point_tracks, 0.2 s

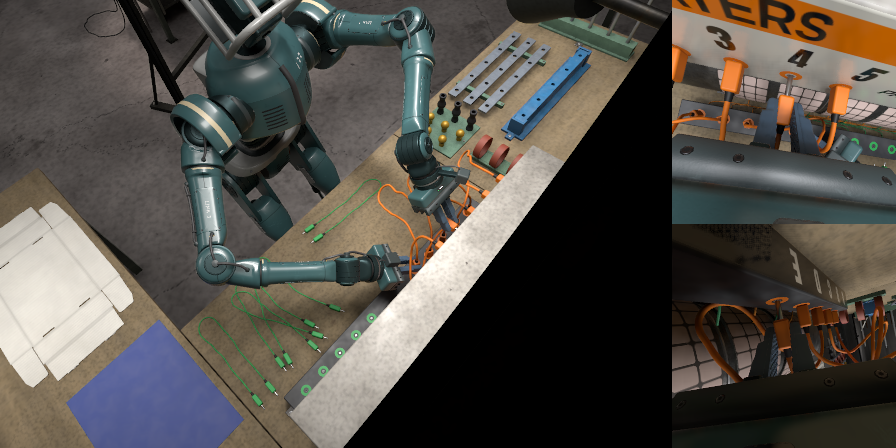R 205 106 1126, 86 -2 51, -32 -80 50, 15. L 260 -4 982, 48 73 49, -69 66 -31, 15. Base. Camera 1134, -9 -50 -86
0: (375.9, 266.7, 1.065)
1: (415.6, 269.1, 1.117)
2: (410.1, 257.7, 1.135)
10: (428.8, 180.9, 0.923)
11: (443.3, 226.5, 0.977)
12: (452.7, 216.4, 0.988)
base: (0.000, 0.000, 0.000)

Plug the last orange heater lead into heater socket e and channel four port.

0: (375.9, 267.1, 1.065)
1: (414.4, 267.1, 1.121)
2: (411.3, 260.6, 1.131)
10: (429.4, 181.3, 0.922)
11: (445.8, 224.7, 0.979)
12: (451.2, 218.9, 0.985)
